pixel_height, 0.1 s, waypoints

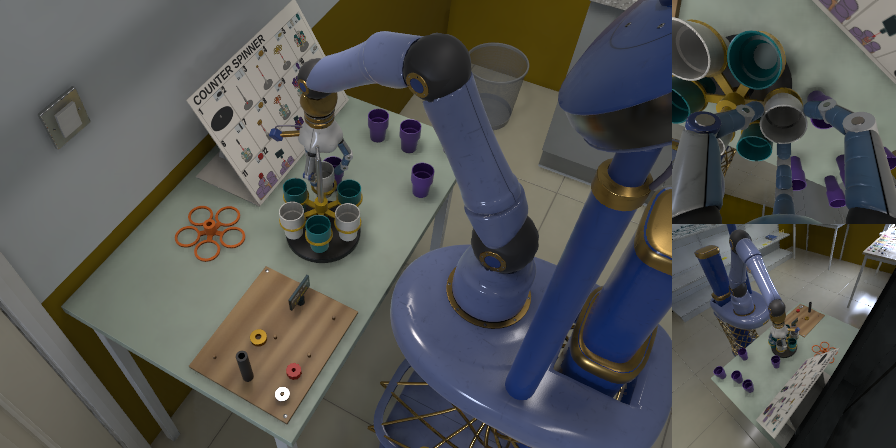R -55 1022 933, -1 100 0, 44 0 90, 50, tips 0 -34 146, 29 16 146, -29 16 146. Base. Camera 1156, -2 79 61, 100 2 0

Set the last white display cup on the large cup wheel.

R298171152500483500511t500495500i505503500m495503500 B500500500
